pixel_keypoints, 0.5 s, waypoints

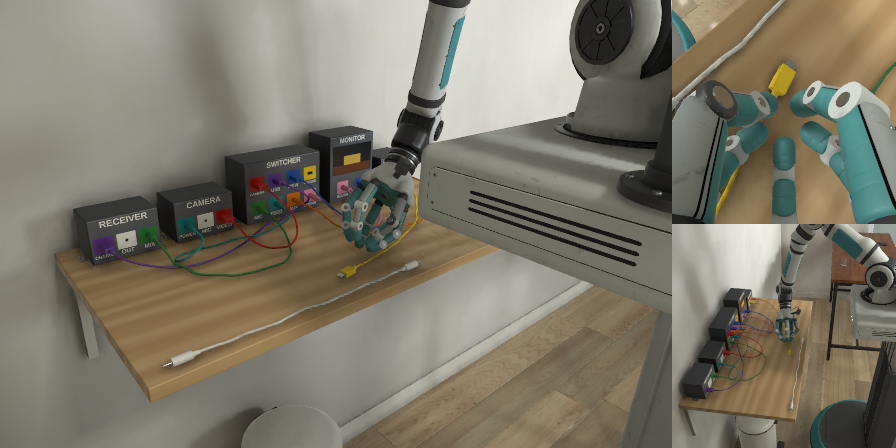R 48 26 912, -45 86 -24, -61 -10 78, 26, tips 0 -21 146, 20 -7 146, 12 17 146, -12 17 146, -20 -6 146. Base. Camera 1336, 1 -93 -38

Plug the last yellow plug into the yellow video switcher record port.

R545461477525552475508546476t500500500i500500500m500500500r500500500l500500500 B500500500
